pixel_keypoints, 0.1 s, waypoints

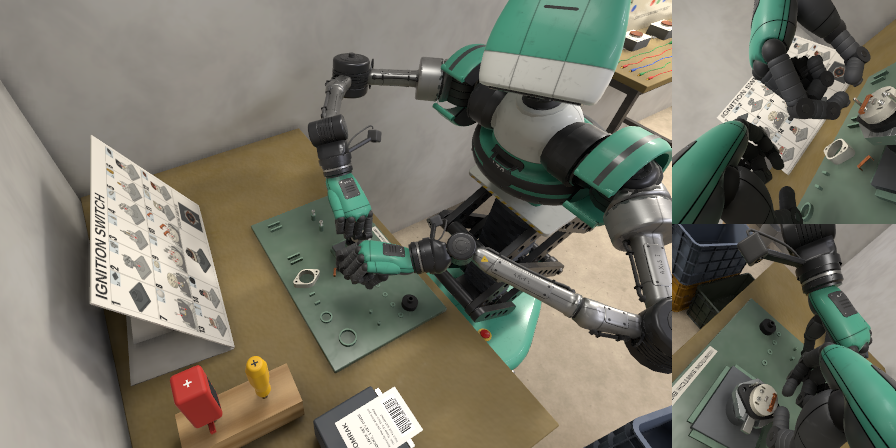R 36 19 855, -7 70 71, 49 64 -59, 4, tips 18 33 107, 18 61 108, 7 43 74, -10 40 66, -22 39 59. L 25 109 789, -58 64 50, 81 51 29, 10, tips 17 -29 106, 18 -65 108, 6 -44 74, -10 -40 66, -21 -40 59. Base. Camera 745, 0 -67 -74

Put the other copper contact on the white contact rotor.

R514436510508501500511509503t500501499i500498499m500500500r500500499l500500500 L545530496517587512502573516t500501500i500500500m500500499r500500499l499500499 B500500500
